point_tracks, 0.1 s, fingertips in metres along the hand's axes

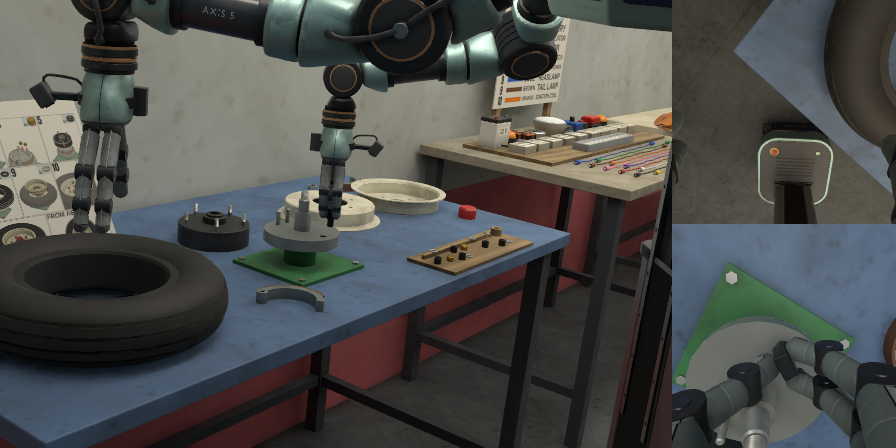R -10 -28 1601, -9 97 20, -7 20 -98, 3, tips 0 -11 145, 12 9 147, -12 8 146. L -260 -26 1013, -9 96 27, -3 -27 96, 126, tips 0 75 145, 12 -74 147, -12 -74 147. Base. Camera 528, 9 -96 -27
0: (335.6, 141.2, 1.577)
1: (330.0, 206.5, 1.613)
2: (329.0, 208.8, 1.590)
3 thumb: (0.000, -0.011, 0.145)
4 index: (0.012, 0.009, 0.147)
5 middle: (-0.012, 0.008, 0.146)
10: (108.0, 94.7, 0.980)
11: (119.2, 185.1, 1.083)
12: (90.8, 217.4, 0.943)
13 thumb: (0.000, 0.075, 0.145)
14 index: (0.012, -0.074, 0.147)
15 middle: (-0.012, -0.074, 0.147)
base: (0.000, 0.000, 0.000)

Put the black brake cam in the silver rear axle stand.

0: (335.4, 141.6, 1.580)
1: (329.6, 207.0, 1.614)
2: (328.8, 209.0, 1.594)
3 thumb: (0.000, -0.009, 0.144)
4 index: (0.012, 0.006, 0.145)
5 middle: (-0.012, 0.007, 0.146)
10: (108.3, 94.0, 0.983)
11: (119.4, 184.5, 1.086)
12: (91.1, 216.3, 0.945)
